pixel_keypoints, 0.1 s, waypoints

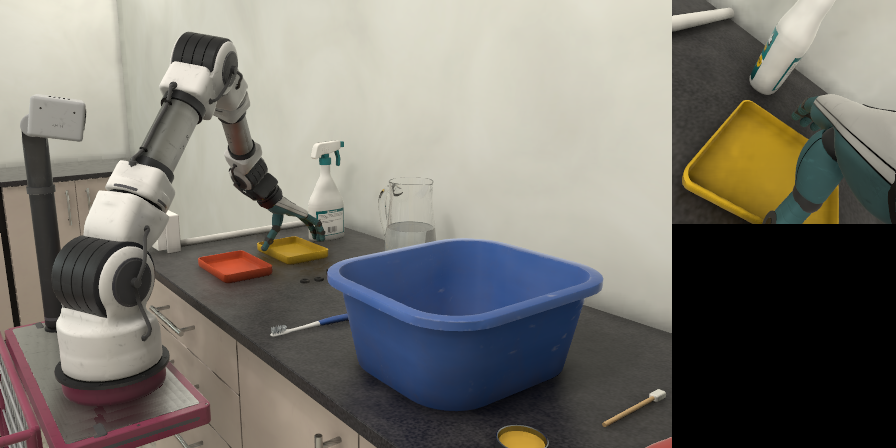R -114 53 1619, 4 97 24, 83 -17 54, 96, tips 15 -29 113, 21 122 113, 4 123 115, -13 123 111. Camera 445, -2 -97 -23

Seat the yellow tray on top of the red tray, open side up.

R452468502435543502474530501t500500500i500500500m500500500r500500500
